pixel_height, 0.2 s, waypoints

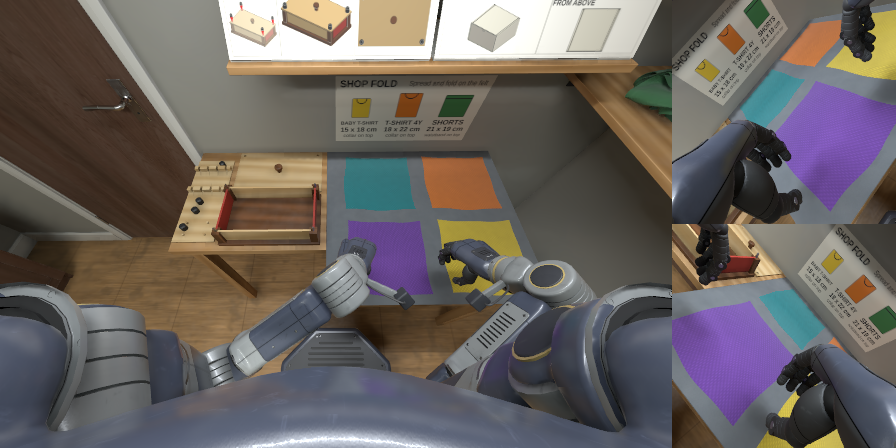R 281 571 198, 0 100 0, -34 0 94, 36, tips 15 22 124, 21 72 125, 4 72 125, -12 73 122, -27 75 109. L 62 571 202, 0 100 0, -35 1 -94, 36, tips 15 -21 124, 21 -73 125, 4 -73 125, -13 -73 121, -28 -75 110. Base. Head 0 60. Camera 725, 0 87 50, 100 0 0

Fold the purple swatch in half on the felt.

R450269153500500500499t500501500i500498500m500499500r500499500l500499500 L360267153500500500499t500499500i500501500m500501500r500501500l500501500 B500500500
